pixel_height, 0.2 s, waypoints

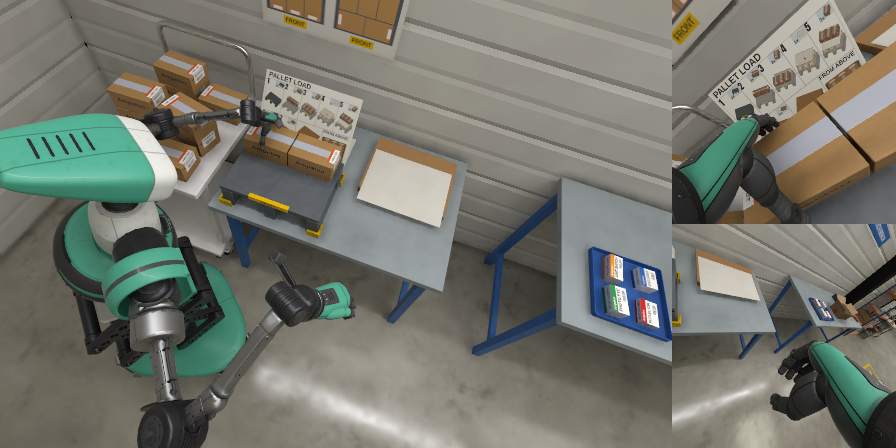R 65 796 252, -1 100 1, 90 0 43, 30, tips 15 24 125, 21 70 125, 4 70 125, -12 70 122, -28 72 109. L -146 1014 985, 2 100 -2, -35 -1 -94, 96, tips 15 25 115, 21 -119 116, 4 -120 117, -13 -120 113, -28 -116 93. Base. Camera 1160, 9 85 51, 99 -11 0

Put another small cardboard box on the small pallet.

R326305365500500500501t500500501i500500500m500499500r500500500l500500500 L270134152t500500500i500500500m500500500r500500500l500500500 B500500500
